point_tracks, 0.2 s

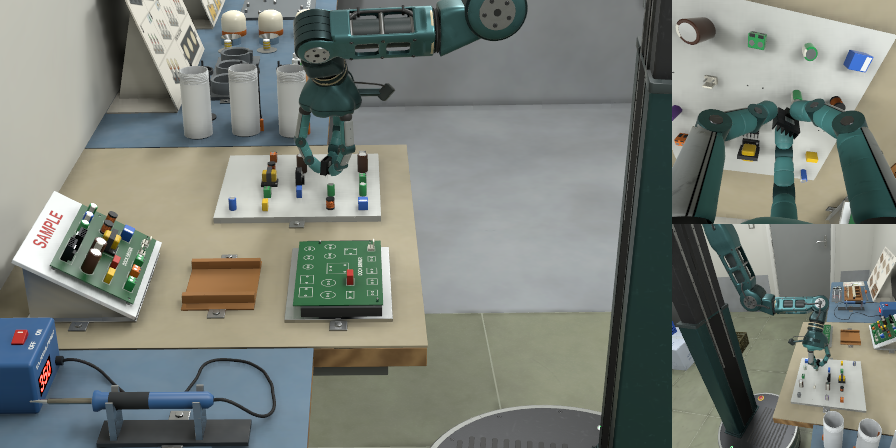R -13 -99 1821, -4 90 44, -35 40 -85, 15, tips 0 -16 153, 14 8 153, -13 8 153. Base. Camera 749, -2 -90 -43
0: (329.4, 91.9, 1.769)
1: (330.8, 158.1, 1.836)
2: (323.1, 165.8, 1.807)
3: (0.000, -0.016, 0.153)
4: (0.014, 0.008, 0.153)
5: (-0.013, 0.008, 0.153)
base: (0.000, 0.000, 0.000)

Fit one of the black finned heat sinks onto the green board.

0: (339.1, 100.6, 1.737)
1: (329.1, 169.2, 1.796)
2: (321.2, 171.8, 1.781)
4: (0.007, 0.004, 0.150)
5: (-0.007, 0.004, 0.150)
